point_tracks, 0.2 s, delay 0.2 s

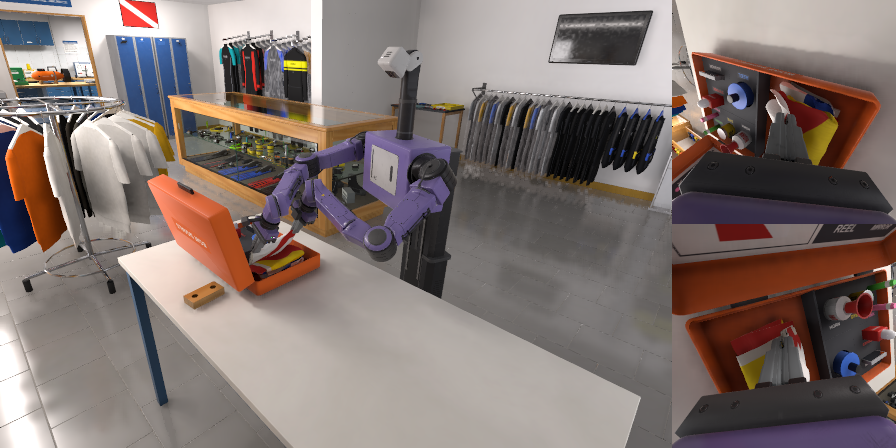R -291 89 1366, -45 72 53, -56 -69 46, 4. L -159 20 1477, -40 67 62, 58 71 -39, 3. Base. Camera 776, 2 -91 -41
0: (266.7, 223.7, 1.303)
1: (256.4, 250.0, 1.361)
2: (253.3, 245.1, 1.372)
10: (305.2, 206.8, 1.402)
11: (296.1, 230.3, 1.472)
12: (292.9, 226.1, 1.481)
base: (0.000, 0.000, 0.000)

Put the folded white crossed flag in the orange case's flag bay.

0: (273.1, 233.4, 1.292)
1: (262.2, 259.8, 1.348)
2: (259.0, 254.8, 1.359)
10: (310.6, 215.2, 1.390)
11: (302.5, 239.4, 1.460)
12: (298.9, 235.1, 1.470)
